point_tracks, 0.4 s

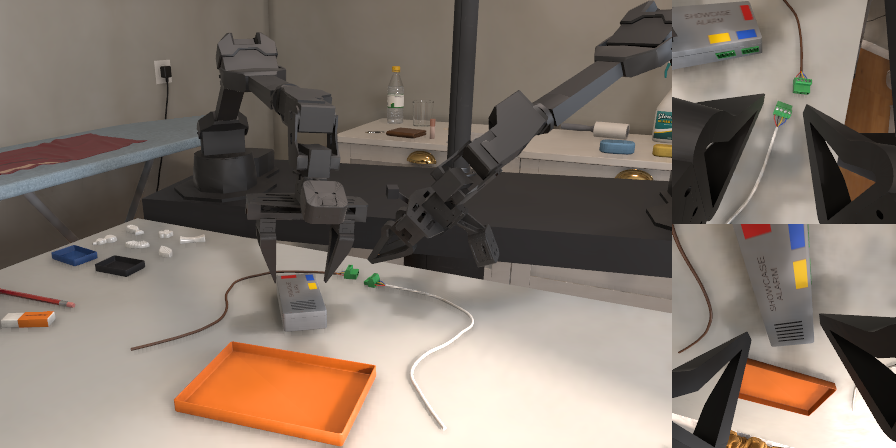R -45 66 782, -9 96 27, 97 2 25, 66. L 66 43 876, -62 64 46, 35 -30 89, 38. Camera 1172, -1 -95 -32
0: (307.1, 183.5, 0.750)
1: (267.4, 273.4, 0.772)
2: (332.1, 273.1, 0.793)
10: (437.2, 198.8, 0.821)
11: (385.3, 246.0, 0.901)
12: (374.0, 259.5, 0.850)

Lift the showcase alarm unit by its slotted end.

0: (307.3, 184.9, 0.749)
1: (268.0, 275.0, 0.771)
2: (332.7, 274.3, 0.793)
10: (435.7, 199.8, 0.822)
11: (383.8, 246.6, 0.902)
12: (372.3, 260.1, 0.851)
